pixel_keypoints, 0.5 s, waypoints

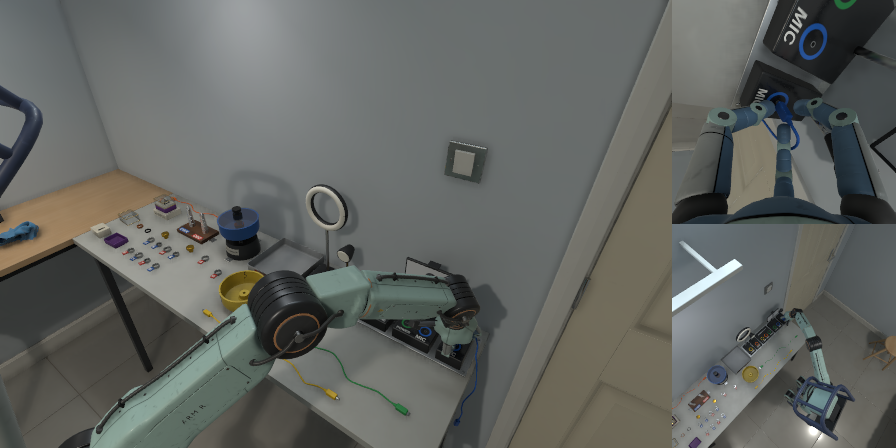R 297 284 926, 26 55 80, 51 -78 37, 27, tips 0 -21 146, 19 11 147, -19 11 147. Base. Camera 818, -1 -84 -54

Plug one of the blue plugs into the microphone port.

R615648489614675498621655492t500500500i500501500m500500500 B500500500
